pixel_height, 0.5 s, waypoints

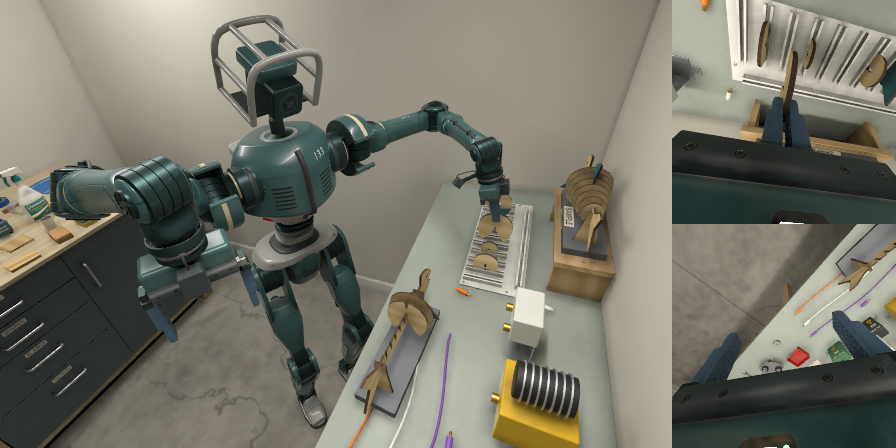R -224 378 338, 0 100 0, 89 0 45, 110. L 397 625 840, 23 97 -12, 46 0 89, 5. Base. Camera 811, -7 58 81, 99 12 0

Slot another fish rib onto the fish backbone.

R213313433 L475232256499503500495 B500500500
